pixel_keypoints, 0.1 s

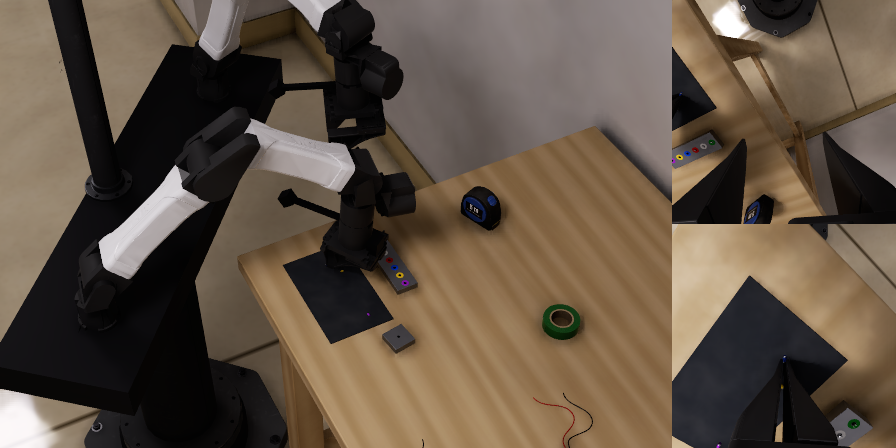R -10 68 1994, -4 67 74, 49 -63 60, 2. L -8 -150 2028, 6 69 72, -8 -71 70, 75. Camera 1497, -3 -69 -72

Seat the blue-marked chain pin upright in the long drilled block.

R496484499491558500496548498 L490298500493350500497401500
